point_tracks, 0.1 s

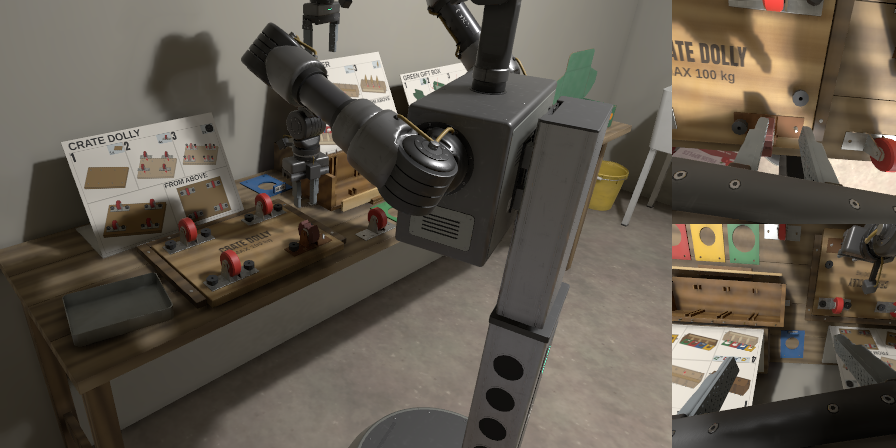R -41 -467 1446, -4 88 48, -52 40 -76, 110. L -80 -62 1397, -4 87 49, 83 -24 51, 36. Base. Camera 751, 4 -87 -48
0: (321.0, 1.6, 1.388)
1: (332.5, 46.0, 1.495)
2: (306.4, 53.3, 1.396)
10: (305.0, 156.2, 1.339)
11: (313.6, 196.9, 1.411)
12: (295.0, 201.7, 1.383)
base: (0.000, 0.000, 0.000)

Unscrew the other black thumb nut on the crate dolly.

0: (320.9, 1.6, 1.388)
1: (332.3, 46.0, 1.495)
2: (306.3, 53.2, 1.396)
10: (302.4, 158.6, 1.322)
11: (312.9, 202.1, 1.383)
12: (291.0, 202.0, 1.378)
